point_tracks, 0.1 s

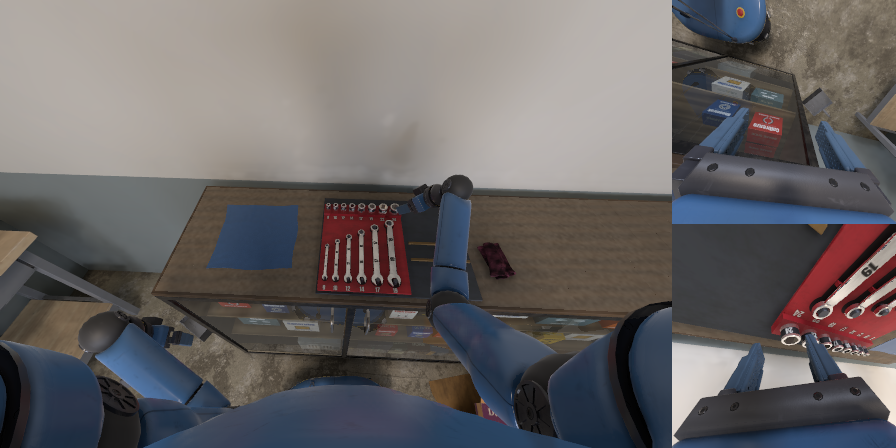R 252 -64 867, -32 13 94, -82 46 -35, 59. L -460 325 683, -1 50 86, -100 3 -3, 94. Base. Camera 1743, 0 -60 -80
0: (429.9, 196.9, 0.755)
1: (414.5, 200.1, 0.881)
2: (398.5, 209.8, 0.854)
10: (139.5, 335.7, 0.579)
11: (148.0, 341.2, 0.681)
12: (189.8, 339.3, 0.684)
base: (0.000, 0.000, 0.000)

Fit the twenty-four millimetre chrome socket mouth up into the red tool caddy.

0: (445.3, 204.9, 0.718)
1: (436.6, 206.5, 0.848)
2: (408.1, 215.8, 0.822)
10: (139.4, 335.8, 0.578)
11: (147.9, 341.3, 0.681)
12: (189.8, 339.4, 0.684)
